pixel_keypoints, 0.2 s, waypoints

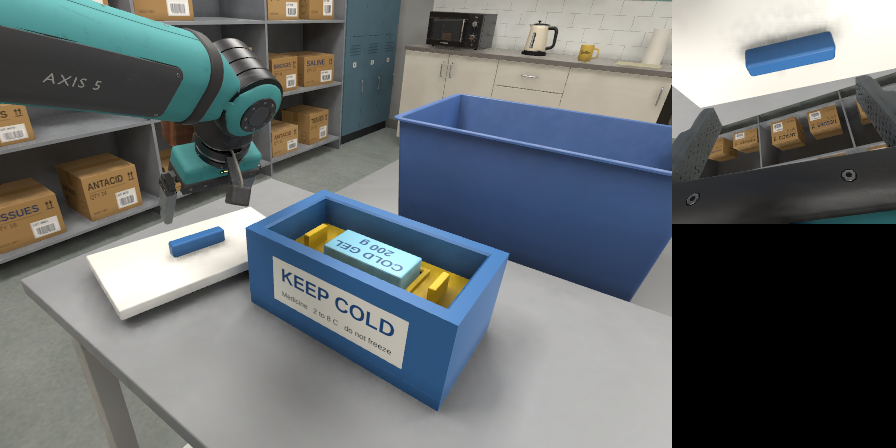R -202 -32 629, -39 55 74, -74 29 -61, 110. Camera 399, 4 -88 -48

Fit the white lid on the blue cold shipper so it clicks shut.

R369404529394462524316495529
